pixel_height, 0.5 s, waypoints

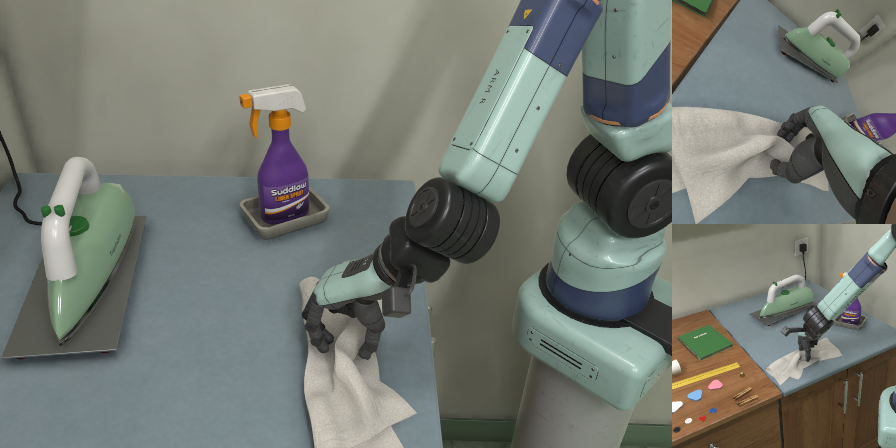R 11 613 612, 1 100 0, -93 1 36, 37, tips 15 21 124, 23 73 126, 6 73 125, -10 40 66, -22 39 59. Camera 635, 0 57 82, 100 0 0

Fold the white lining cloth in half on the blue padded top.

R344344022500500500483t500508500i500489499m500491500r500500500l500500500
